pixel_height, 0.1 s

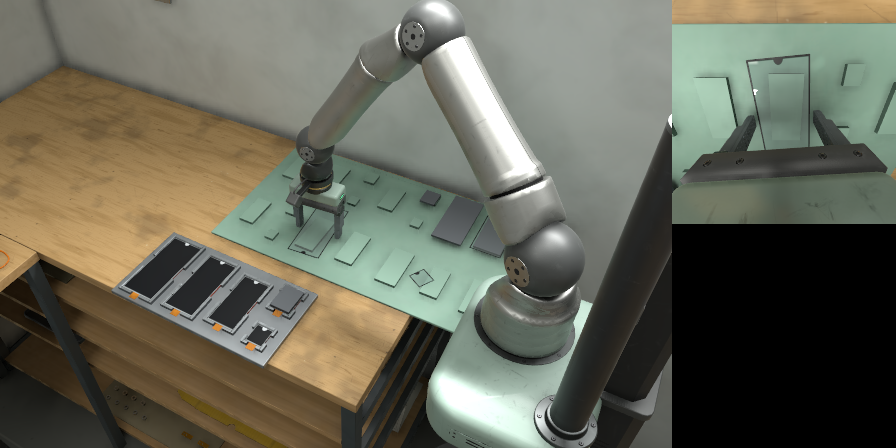R -52 967 1020, 0 100 0, -91 0 41, 83. Base. Camera 990, -1 69 73, 100 1 0

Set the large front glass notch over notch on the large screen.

R318226023500500500488 B500500500
